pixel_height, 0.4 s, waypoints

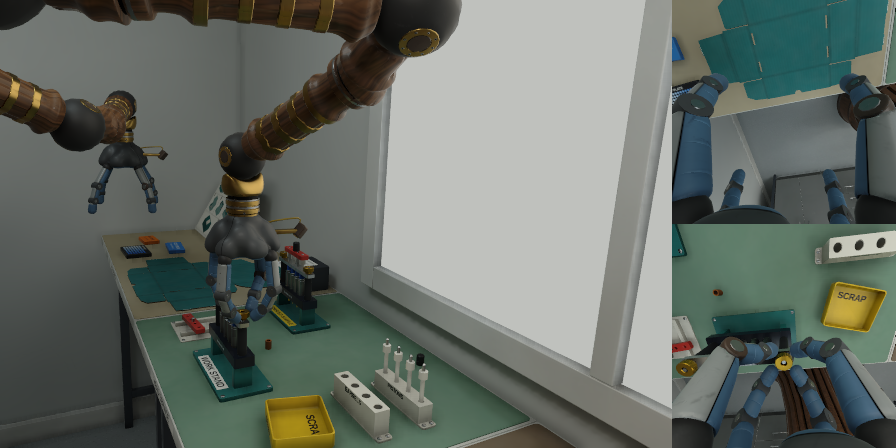R -157 358 919, 1 100 0, -38 1 -92, 32, tips 0 -25 179, 26 0 178, 0 26 179, -26 0 179. L -610 280 1529, 0 100 0, 88 0 -48, 195, tips 0 110 179, 110 0 179, 0 -110 179, -110 0 179. Camera 520, 1 20 98, 100 -4 0

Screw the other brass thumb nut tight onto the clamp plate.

R242308161499407500490t500505500i496500500m500495500r505500500 L124202240500500500500
